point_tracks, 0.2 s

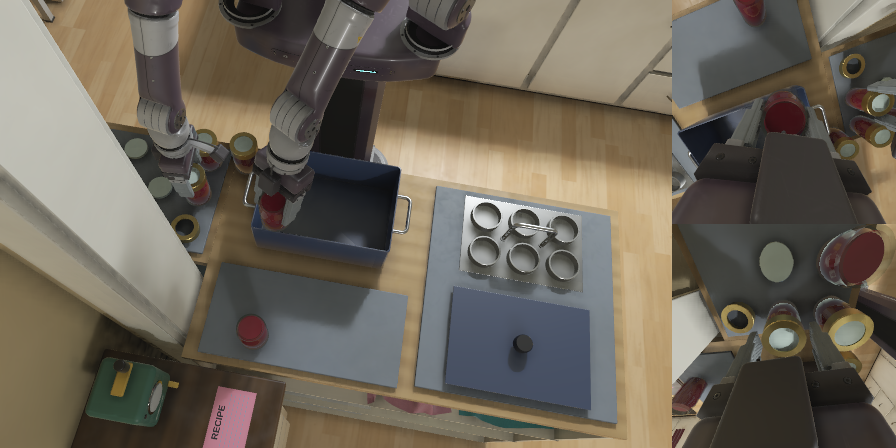R -302 -101 1093, -4 38 92, 9 -92 39, 69. L -112 -32 977, -23 59 77, -77 -60 23, 57. Base. Camera 1080, 4 -39 -92
0: (175.2, 143.6, 0.982)
1: (184.6, 193.5, 1.075)
2: (193.0, 155.2, 1.110)
10: (284.6, 161.2, 0.884)
11: (258.8, 193.2, 0.985)
12: (289.9, 218.0, 0.968)
base: (0.000, 0.000, 0.000)

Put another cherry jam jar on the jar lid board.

0: (174.2, 141.6, 0.975)
1: (195.1, 190.4, 1.071)
2: (181.0, 154.9, 1.100)
10: (284.2, 160.1, 0.887)
11: (260.2, 193.1, 0.987)
12: (287.0, 215.0, 0.972)
